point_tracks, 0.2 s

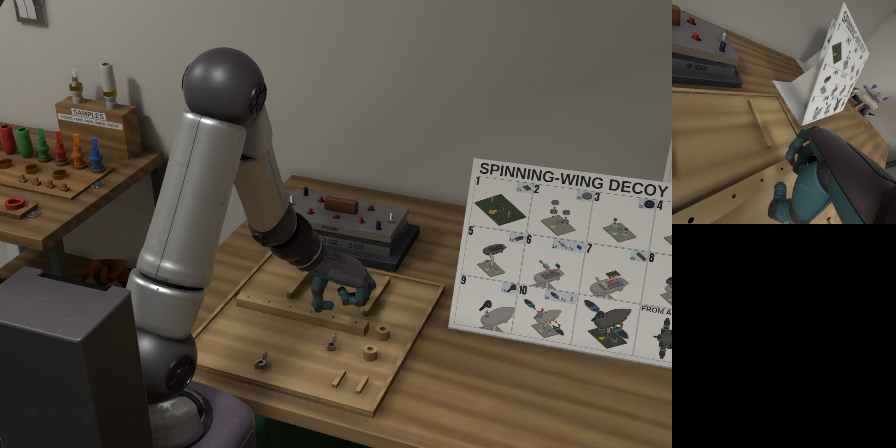R 13 146 1542, 4 86 51, 96 -17 22, 19, tips 17 23 107, 17 71 108, 6 43 74, -10 40 66, -21 38 59. Base. Camera 943, -1 -87 -49
0: (340.1, 248.9, 1.481)
1: (331.5, 309.8, 1.538)
2: (353.4, 305.5, 1.546)
3: (0.017, 0.023, 0.107)
4: (0.017, 0.071, 0.108)
5: (0.006, 0.043, 0.074)
6: (-0.010, 0.040, 0.066)
7: (-0.021, 0.038, 0.059)
base: (0.000, 0.000, 0.000)

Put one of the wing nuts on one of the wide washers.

0: (328.0, 274.2, 1.446)
1: (319.9, 334.6, 1.506)
2: (343.3, 333.5, 1.506)
3: (0.016, 0.022, 0.108)
7: (-0.021, 0.039, 0.058)
